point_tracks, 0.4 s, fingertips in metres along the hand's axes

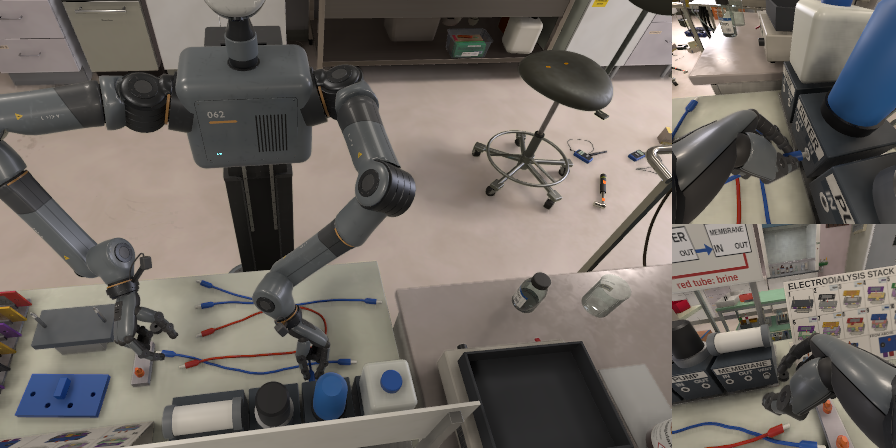R -382 266 958, 61 63 49, -28 74 -61, 19, tips 26 20 124, 26 72 125, 6 40 65, -13 38 59. L -62 350 1032, -12 97 23, -93 -3 -36, 0, tips 25 -39 124, 25 -63 126, 6 -40 65, -13 -38 59. Base. Camera 1937, 6 -62 -78
0: (115.1, 315.2, 0.900)
1: (166.2, 335.8, 0.970)
2: (156.8, 352.0, 0.946)
3 thumb: (0.026, 0.020, 0.124)
4 index: (0.026, 0.072, 0.125)
5 middle: (0.006, 0.040, 0.065)
6 ring: (-0.013, 0.038, 0.059)
10: (314.3, 324.3, 1.005)
11: (304.6, 370.9, 1.029)
12: (312.7, 370.2, 1.036)
13 thumb: (0.025, -0.039, 0.124)
14 index: (0.025, -0.063, 0.126)
15 middle: (0.006, -0.040, 0.065)
16 ring: (-0.013, -0.038, 0.059)
base: (0.000, 0.000, 0.000)

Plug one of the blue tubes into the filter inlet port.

0: (115.1, 315.5, 0.900)
1: (166.2, 336.1, 0.970)
2: (156.9, 352.3, 0.946)
4 index: (0.026, 0.071, 0.125)
10: (314.3, 327.4, 1.000)
11: (304.5, 374.3, 1.023)
12: (312.6, 373.5, 1.030)
13 thumb: (0.025, -0.032, 0.126)
14 index: (0.024, -0.052, 0.123)
16 ring: (-0.013, -0.038, 0.060)
